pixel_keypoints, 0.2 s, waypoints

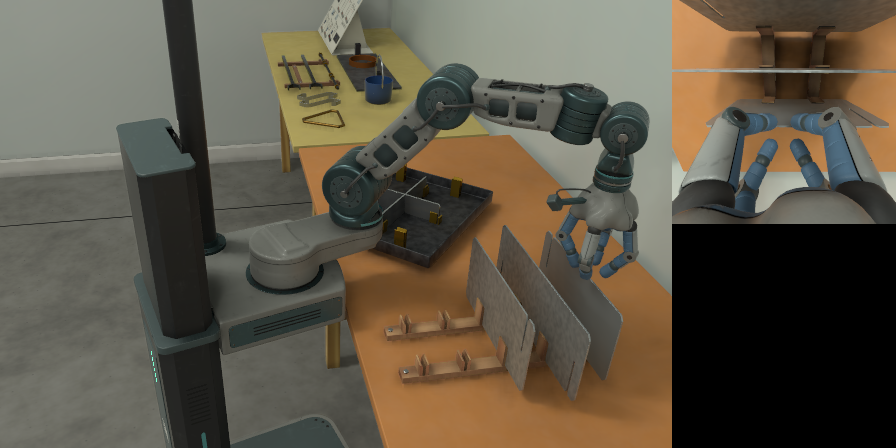R 458 71 1179, -1 86 51, 57 -42 70, 32, tips 0 -26 157, 26 0 158, 0 25 158, -26 0 158. Base. Camera 850, 1 -86 -51

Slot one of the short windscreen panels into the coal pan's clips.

R766477504748572506754555501t500505500i495500500m500495500r506500500
